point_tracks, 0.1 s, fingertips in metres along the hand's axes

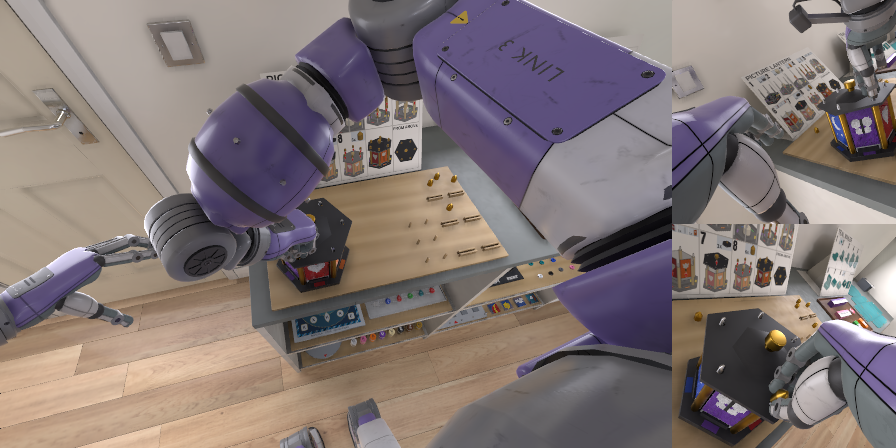R -73 52 480, 5 56 83, 72 -59 36, 4, tips 15 38 124, 24 57 125, 5 58 125, -10 42 56. L -311 97 430, 38 29 88, -34 93 -16, 96, tips 15 12 123, 21 -106 124, 4 -106 125, -13 -107 122. Base. Head -21 55. Camera 1401, 0 -58 -82
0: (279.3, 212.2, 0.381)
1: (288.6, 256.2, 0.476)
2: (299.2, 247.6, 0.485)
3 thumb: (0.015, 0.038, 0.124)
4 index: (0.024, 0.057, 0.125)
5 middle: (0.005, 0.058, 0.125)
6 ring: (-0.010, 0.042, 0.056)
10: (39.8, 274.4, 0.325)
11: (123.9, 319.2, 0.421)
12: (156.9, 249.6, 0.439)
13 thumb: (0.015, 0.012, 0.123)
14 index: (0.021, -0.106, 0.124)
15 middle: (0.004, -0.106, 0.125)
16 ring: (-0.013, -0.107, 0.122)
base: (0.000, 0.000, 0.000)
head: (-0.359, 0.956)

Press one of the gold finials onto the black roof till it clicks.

0: (280.2, 215.2, 0.387)
1: (290.2, 257.2, 0.483)
2: (298.7, 250.3, 0.490)
3 thumb: (0.016, 0.053, 0.119)
4 index: (0.022, 0.050, 0.123)
5 middle: (0.005, 0.050, 0.122)
6 ring: (-0.010, 0.042, 0.057)
